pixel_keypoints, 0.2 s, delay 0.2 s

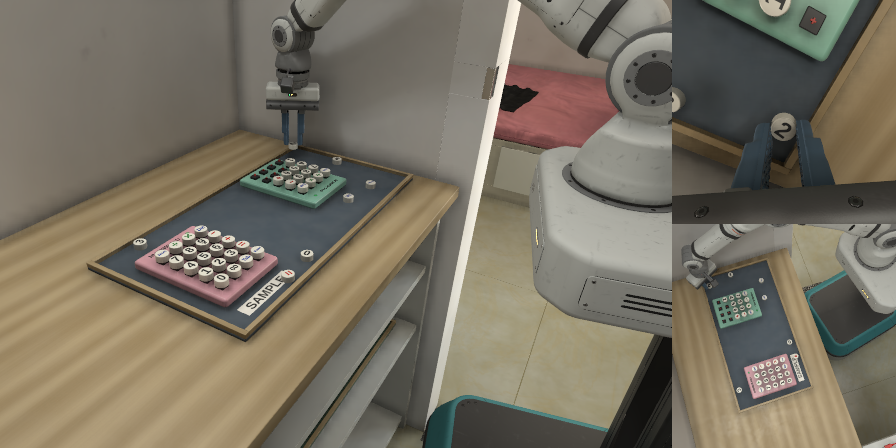R -95 -189 1156, -4 86 51, -100 -1 -5, 19. Base. Camera 482, 4 -86 -51

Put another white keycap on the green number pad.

R452271448456355455449357446
